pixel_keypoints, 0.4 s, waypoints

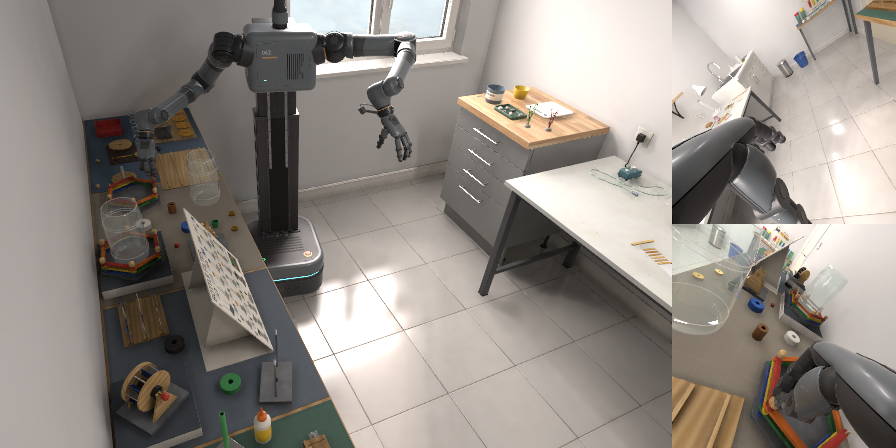R -749 -208 1954, -6 83 56, 13 56 -82, 0, tips 16 43 122, 24 52 125, 6 48 123, -13 41 60. L 208 -276 1821, -5 79 61, -70 -47 55, 96, tips 17 13 122, 29 -106 123, 6 -107 125, -18 -107 121. Base. Camera 1143, 6 -79 -61

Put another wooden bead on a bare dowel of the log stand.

R303372491311400513303421474t500443499i505552499m500558502r500499506 L557347501542382501565399500 B500500500
